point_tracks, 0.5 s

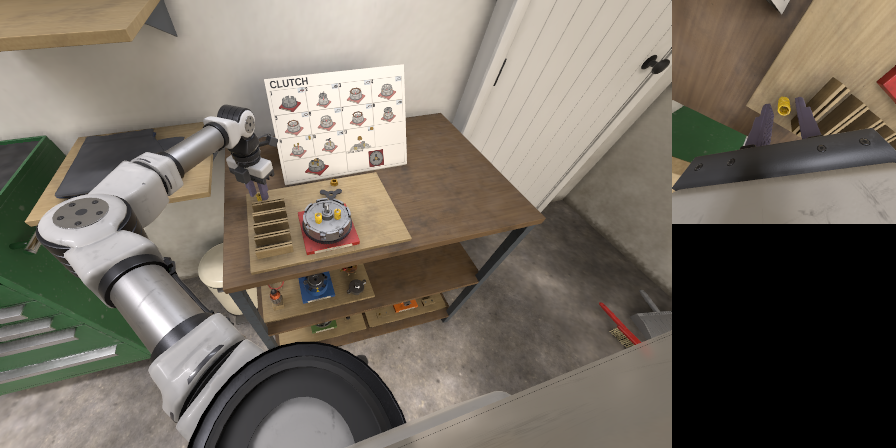R -223 -87 771, 0 64 77, 90 33 -28, 32. Camera 582, 0 -64 -77
0: (247.2, 158.8, 0.679)
1: (250.5, 190.3, 0.778)
2: (265.2, 195.7, 0.764)

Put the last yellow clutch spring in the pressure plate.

0: (247.2, 158.7, 0.679)
1: (254.9, 191.9, 0.774)
2: (260.6, 193.9, 0.768)
